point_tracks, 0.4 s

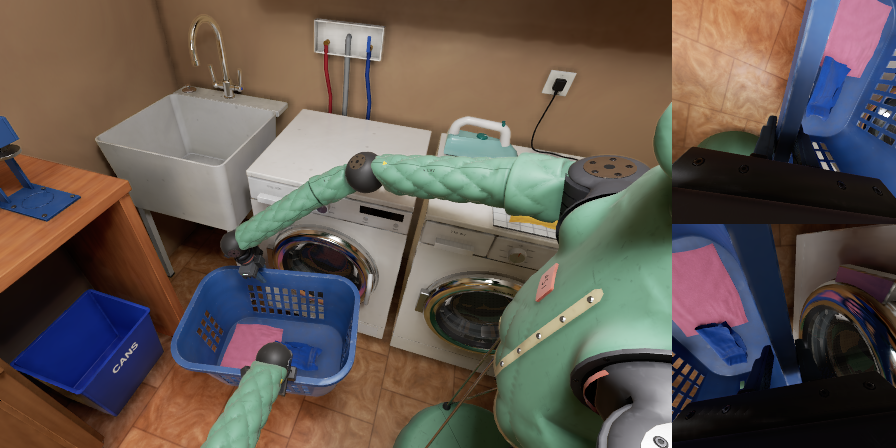R -269 193 1295, 33 61 72, 11 -78 61, 31. L -153 462 1021, 1 60 80, 12 -80 59, 21. Camera 1549, 3 -74 -68
0: (246.8, 257.4, 1.209)
1: (261.5, 280.6, 1.280)
2: (264.8, 268.7, 1.311)
10: (277.7, 368.8, 0.925)
11: (284.8, 372.0, 1.033)
12: (281.8, 386.7, 1.009)

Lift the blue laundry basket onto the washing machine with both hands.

0: (234.1, 231.6, 1.139)
1: (250.6, 254.9, 1.220)
2: (253.6, 244.8, 1.243)
10: (262.2, 343.0, 0.850)
11: (269.7, 352.0, 0.954)
12: (268.0, 359.6, 0.943)
